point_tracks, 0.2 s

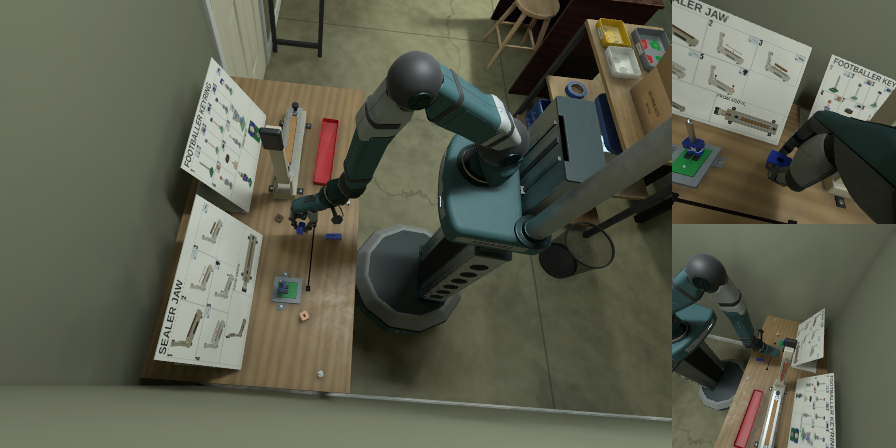R -105 10 1108, -18 68 71, -95 -31 6, 7, tips 15 32 124, 15 62 125, 7 44 65. Base. Camera 1987, 7 -40 -91
0: (304.9, 197.1, 1.023)
1: (304.4, 227.7, 1.107)
2: (296.0, 225.0, 1.109)
3: (0.015, 0.032, 0.124)
4: (0.015, 0.062, 0.125)
5: (0.007, 0.044, 0.065)
base: (0.000, 0.000, 0.000)

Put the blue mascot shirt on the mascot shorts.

0: (295.1, 215.1, 0.997)
1: (295.6, 245.0, 1.081)
2: (289.0, 243.5, 1.082)
3: (0.015, 0.038, 0.123)
4: (0.016, 0.055, 0.124)
5: (0.007, 0.045, 0.065)
